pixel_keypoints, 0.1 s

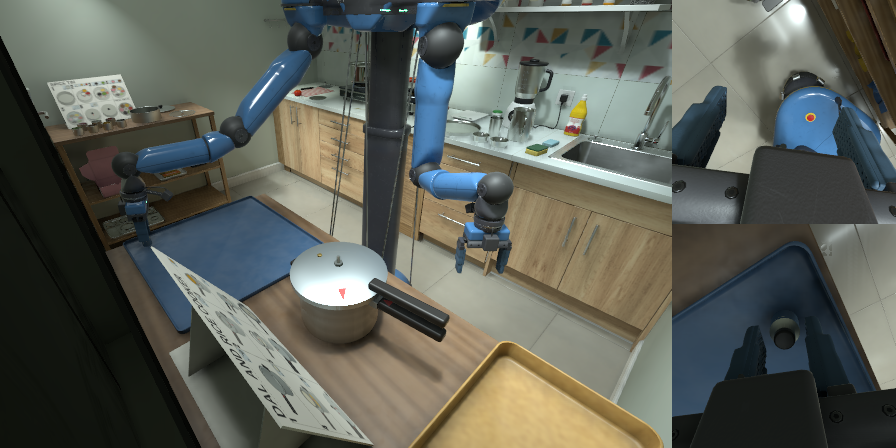R -594 31 1049, -8 86 50, -38 -49 78, 36. L 377 113 891, 4 88 48, -100 0 8, 94. Base. Camera 620, -2 -84 -54

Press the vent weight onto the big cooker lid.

R300462501308516514309511487 L649503500 B500500500
